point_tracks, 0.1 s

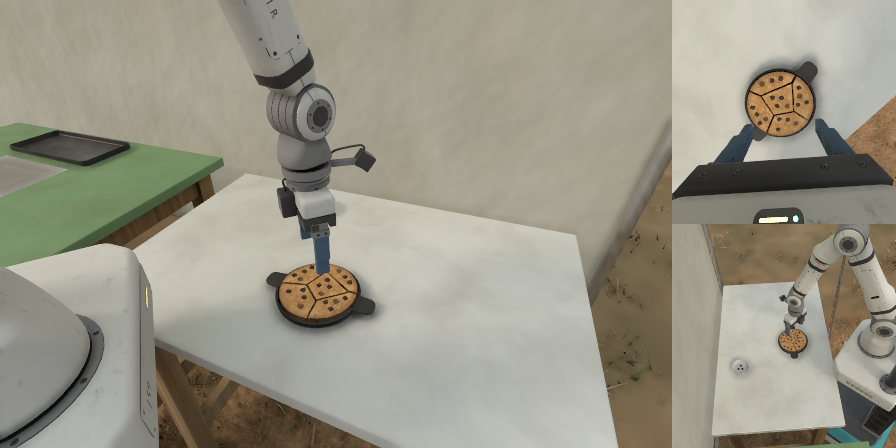R -36 39 573, 4 83 56, 32 52 -79, 87. Base. Camera 469, -3 -83 -56
0: (306.9, 181.6, 0.506)
1: (304.7, 229.5, 0.615)
2: (322.6, 267.0, 0.531)
base: (0.000, 0.000, 0.000)

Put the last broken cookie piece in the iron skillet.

0: (295.8, 168.2, 0.482)
1: (294.6, 219.3, 0.594)
2: (313.3, 260.6, 0.502)
